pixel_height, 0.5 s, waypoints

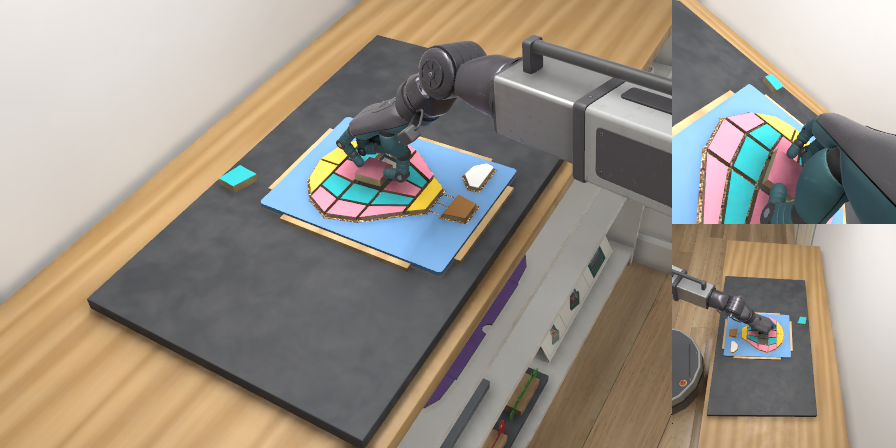R -8 777 947, -4 100 -1, -83 -2 55, 14, tips 17 23 105, 17 72 105, 7 32 70, -8 28 65, -16 30 56. Base. Camera 830, -6 68 73, 100 8 0

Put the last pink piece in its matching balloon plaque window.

R374176046500500500486t500505499i500494498m500500500r500500499l500500500 B500500500
